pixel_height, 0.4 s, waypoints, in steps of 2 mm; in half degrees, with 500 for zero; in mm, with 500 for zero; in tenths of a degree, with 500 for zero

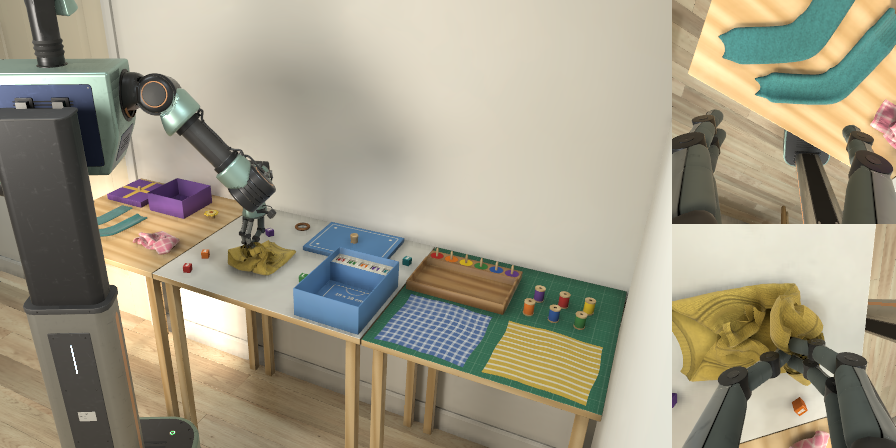R -265 929 1749, -10 98 -15, -55 -17 -81, 0, tips 0 -1 144, 12 13 143, -12 11 147. L -926 873 1963, 0 100 0, 100 0 3, 126, tips 0 75 145, 12 -74 147, -12 -74 147. Base. Camera 1819, 0 44 90, 100 0 0

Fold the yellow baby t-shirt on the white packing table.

R253242445500500500500t500521487i500493498m500478490 L068199473 B500500500
